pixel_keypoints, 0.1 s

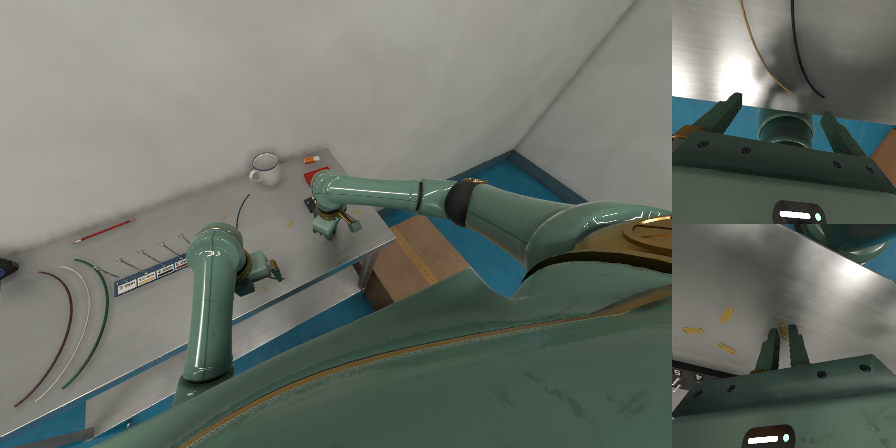R -15 30 691, 1 54 84, -48 74 -47, 14. L -201 154 555, 0 54 84, 92 -34 21, 110. Camera 612, 0 -54 -84

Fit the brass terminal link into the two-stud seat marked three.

R493479500496509497492518504 L401564500
